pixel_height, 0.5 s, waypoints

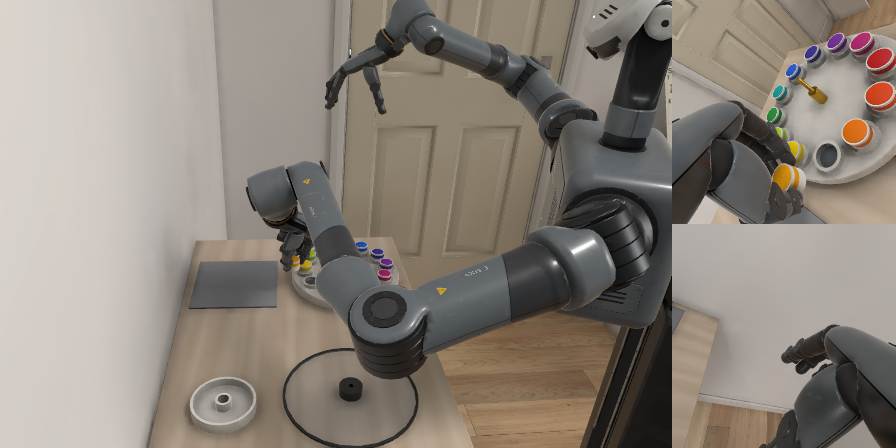R 57 348 1224, 0 100 0, -95 0 30, 96, tips 17 -13 122, 29 106 123, 6 107 125, -18 107 121. L -64 588 953, -17 98 8, -46 -1 -89, 21, tips 17 -29 123, 25 -67 125, 6 -66 124, -13 -42 57. Base. Camera 666, 2 47 88, 100 -4 0

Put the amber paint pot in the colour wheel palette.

L311269056500520499485t501492498i500506499m500503499r500501501 B500500500
